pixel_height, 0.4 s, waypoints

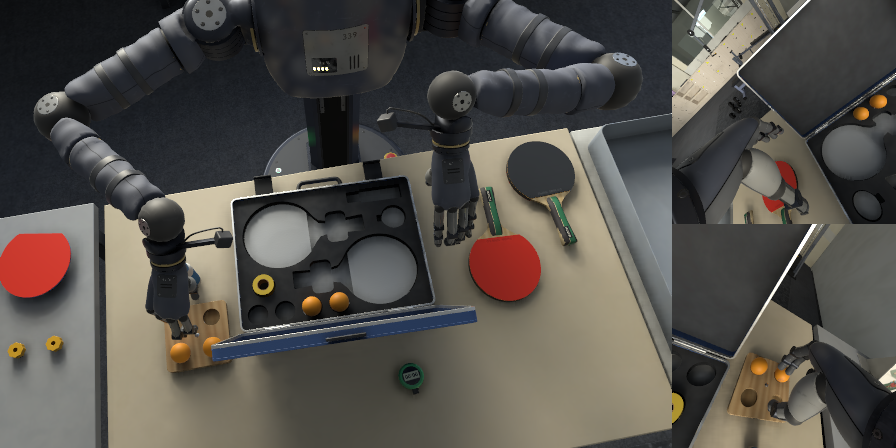R -295 1026 252, 1 100 -1, -7 -1 -100, 47, tips 15 16 124, 24 77 126, 6 77 126, -10 40 66, -22 39 59. L 160 904 404, 0 100 0, -11 0 99, 96, tips 15 12 123, 21 -106 124, 4 -106 125, -13 -107 122, -28 -104 102. Base. Camera 1138, -2 92 39, 100 2 0

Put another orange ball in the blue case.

R204340089501505501499t500500500i500501500m500500500r500500500l500500500 L436210234500500500500
